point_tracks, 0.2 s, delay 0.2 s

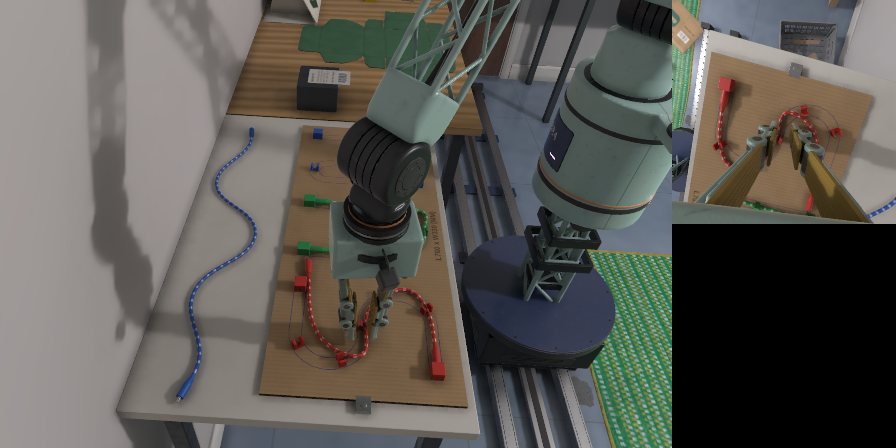R 43 167 850, -4 72 69, -100 2 -8, 23. Camera 757, 4 -72 -70
0: (367.2, 276.6, 0.767)
1: (373.7, 322.9, 0.852)
2: (348.1, 323.8, 0.848)

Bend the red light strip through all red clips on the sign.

0: (339.2, 279.3, 0.754)
1: (346.3, 320.0, 0.847)
2: (325.4, 332.8, 0.828)
